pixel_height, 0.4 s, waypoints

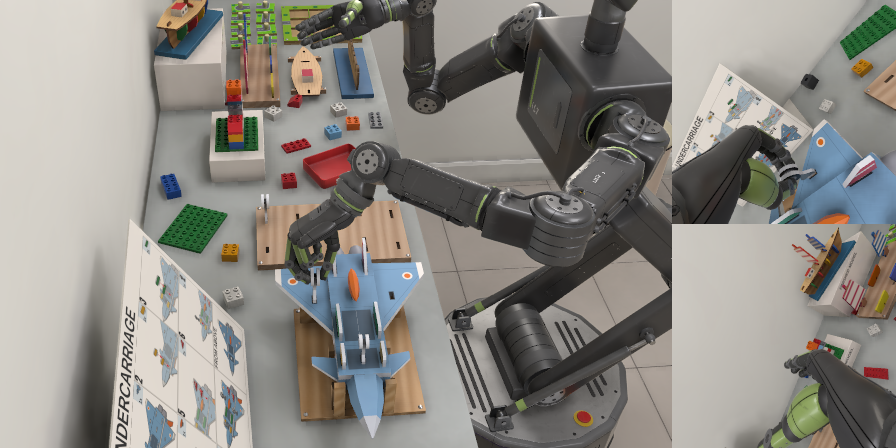R -17 737 1481, -60 -2 -80, -74 40 54, 96, tips 15 -12 123, 21 106 124, 4 106 125, -13 107 122, -28 104 102. L -23 928 960, 4 96 -28, 99 -1 11, 11, tips 15 -32 124, 24 -58 125, 6 -58 125, -10 -42 56, -22 -42 51. Base. Camera 1081, 1 65 76, 100 -2 0

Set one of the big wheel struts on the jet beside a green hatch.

R321025344500500500500 L313275148500500500489t501491498i499506498m500504498r500500500l500500500 B500500500
